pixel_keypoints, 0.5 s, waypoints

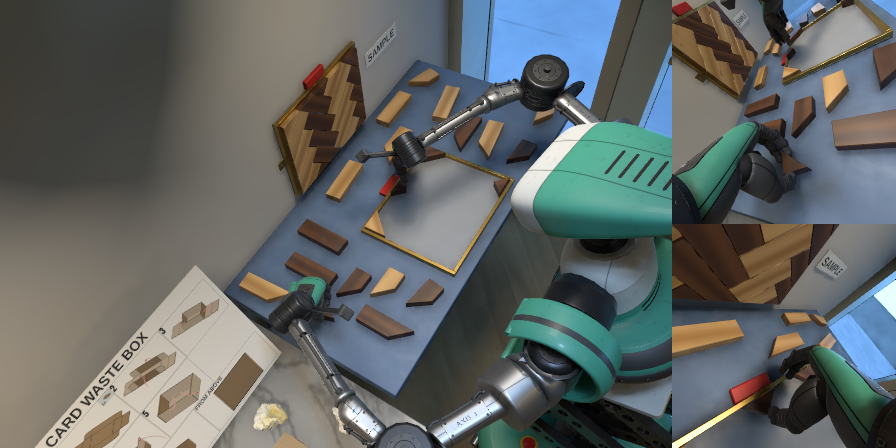R 166 -131 1473, 14 57 81, 0 -82 58, 49, tips 14 16 124, 24 80 125, 6 79 125, -10 41 60, -22 40 55. L -32 191 1312, 14 57 81, -12 82 -56, 22, tips 15 -30 123, 25 -68 125, 6 -65 124, -10 -40 62, -21 -40 56. Base. Camera 1990, -14 -57 -81

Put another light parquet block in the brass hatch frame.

R573309544577372543570347539t500499500i500499501m500500501r500499505l500499504 L474580488483629492485613485t501488497i498511497m500504499r500499495l500499497 B500500500
